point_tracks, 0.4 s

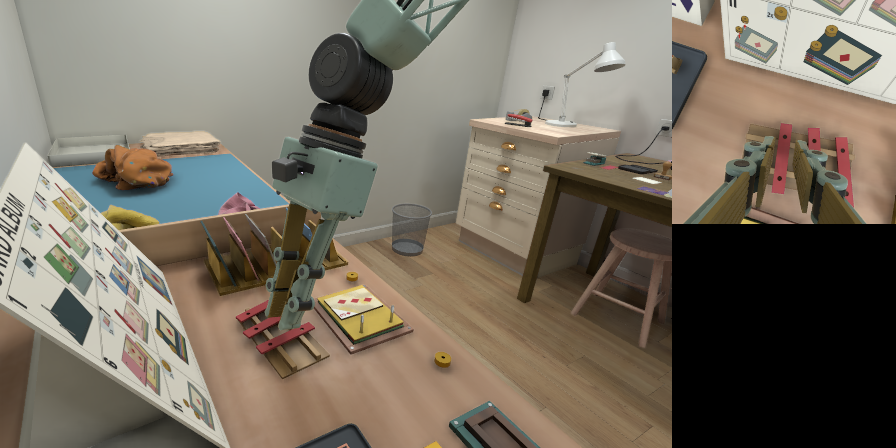R -75 124 578, -28 94 19, -63 -33 70, 25. Base. Camera 1218, 3 -92 -40
0: (306.3, 230.6, 0.556)
1: (293.2, 313.8, 0.562)
2: (276.8, 299.2, 0.594)
base: (0.000, 0.000, 0.000)

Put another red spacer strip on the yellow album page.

0: (306.9, 235.3, 0.559)
1: (292.7, 318.1, 0.565)
2: (276.3, 303.3, 0.596)
